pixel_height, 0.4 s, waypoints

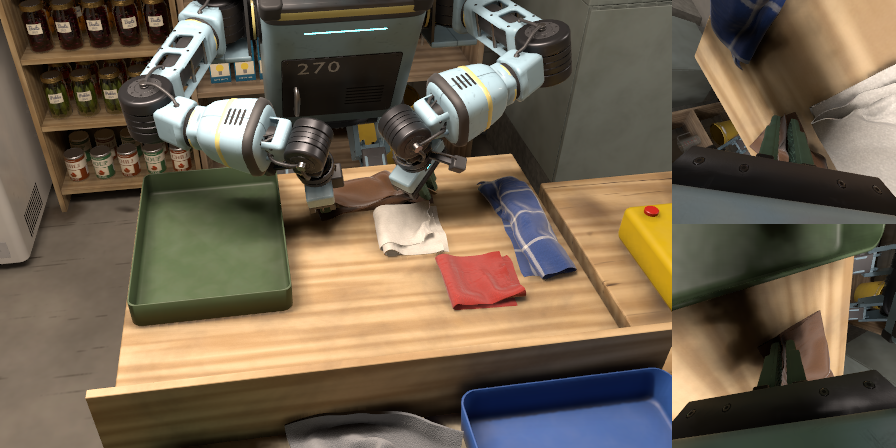R -33 808 1085, 10 90 43, -13 -42 90, 8. L 168 804 1121, 29 87 40, -58 49 -64, 13. Base. Camera 832, -1 62 78, 100 1 0

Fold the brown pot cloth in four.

R322201029499500500509 L427187034500500500502 B501500500
